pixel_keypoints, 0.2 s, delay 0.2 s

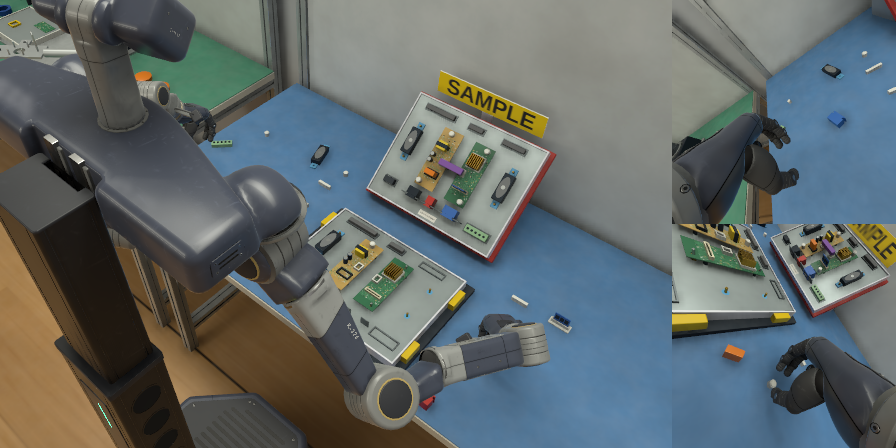R 321 269 1313, -1 69 73, 3 -73 69, 25, tips 15 27 124, 24 67 125, 6 67 125, -10 40 66, -21 39 59. L -347 -211 1603, 0 68 73, -48 64 -60, 40, tips 15 -19 124, 24 -74 125, 7 -74 125, -10 -40 66, -21 -39 59. Base. Camera 1978, 1 -68 -73

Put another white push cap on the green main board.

R658648512t500500501l499500500 L358319500357387499373366501t500500500i500500500m500500500r500500500l500500500 B500500500
